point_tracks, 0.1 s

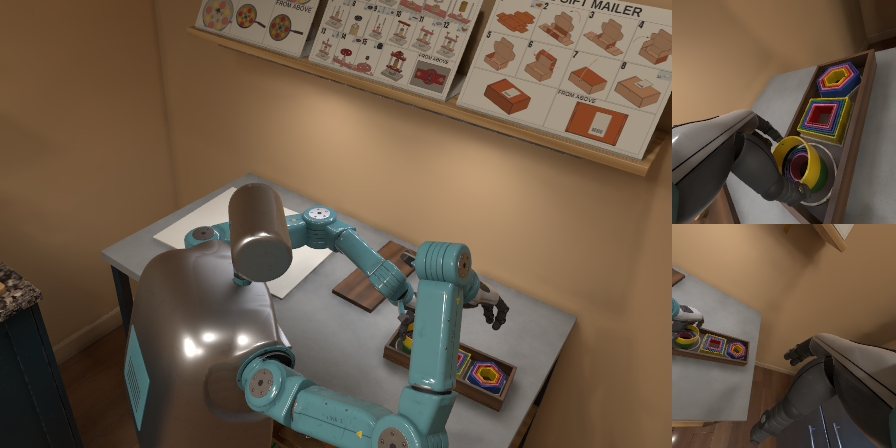R 239 192 1026, -6 83 56, 89 -21 40, 96, tips 15 -12 123, 21 106 124, 4 106 125. L 209 276 1452, -6 83 56, -89 21 -40, 46, tips 16 -5 124, 15 -88 125, 6 -45 62. Base. Camera 1110, 6 -83 -56
0: (479.9, 277.4, 0.959)
1: (440.4, 337.5, 1.003)
2: (491.3, 319.5, 1.050)
3: (0.015, -0.012, 0.123)
4: (0.021, 0.106, 0.124)
5: (0.004, 0.106, 0.125)
10: (422.9, 295.1, 1.385)
11: (405.3, 334.0, 1.439)
12: (426.9, 326.8, 1.466)
13: (0.016, -0.005, 0.124)
14: (0.015, -0.088, 0.125)
15: (0.006, -0.045, 0.062)
base: (0.000, 0.000, 0.000)

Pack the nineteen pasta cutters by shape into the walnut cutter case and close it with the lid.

0: (480.0, 277.4, 0.959)
1: (440.4, 337.5, 1.003)
2: (491.3, 319.5, 1.050)
10: (422.8, 297.4, 1.389)
11: (407.4, 335.1, 1.446)
12: (424.0, 329.5, 1.467)
13: (0.015, -0.015, 0.124)
14: (0.016, -0.079, 0.125)
15: (0.006, -0.045, 0.063)
